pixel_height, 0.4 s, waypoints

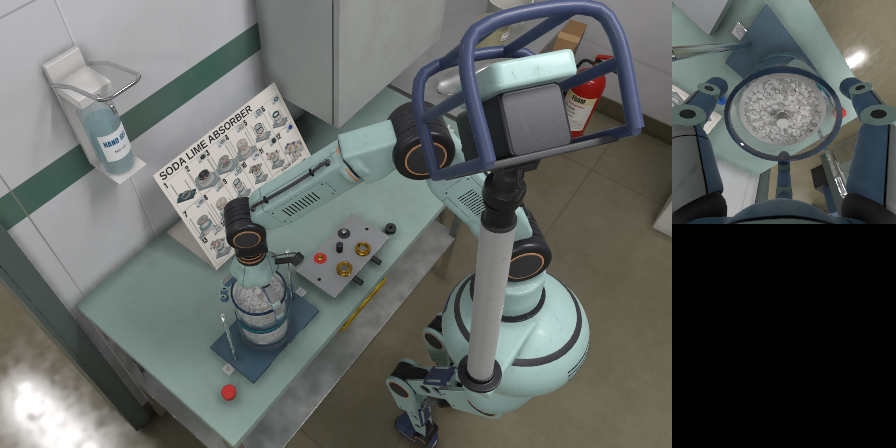R -162 1105 632, 1 100 0, -38 0 -93, 134, tips 0 -75 147, 65 37 147, -65 37 147. Base. Camera 1283, 0 80 60, 100 0 0

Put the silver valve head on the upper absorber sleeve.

R257285205500500500482t500511500i492495500m509495500 B500500500
